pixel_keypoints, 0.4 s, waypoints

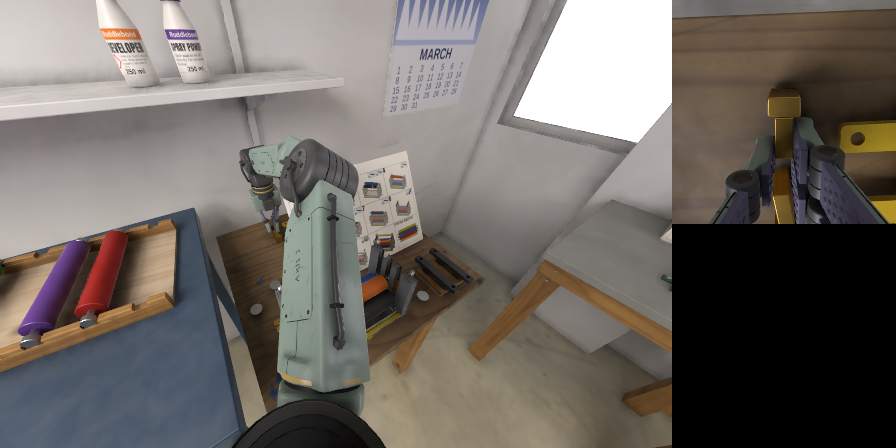R -223 9 783, 0 77 64, 88 -31 37, 10. Base. Head -15 39. Camera 1355, 0 -77 -64

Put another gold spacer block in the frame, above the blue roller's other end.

R423430419429481430434478426
